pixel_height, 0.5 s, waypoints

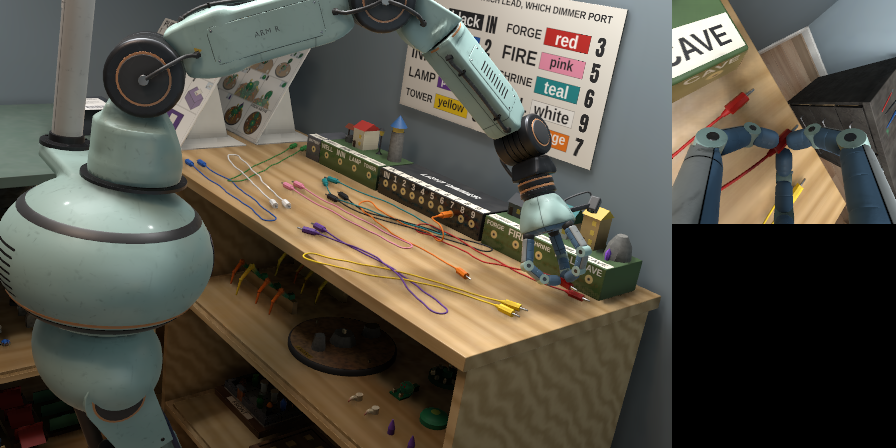R 439 493 1186, 35 82 -46, -44 -29 -85, 11, tips 0 -15 132, 10 6 133, -12 7 133. Base. Camera 539, 4 34 94, 99 -11 0

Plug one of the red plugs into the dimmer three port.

R532227110499476497496t500502499i499499498m502497498 B500500500
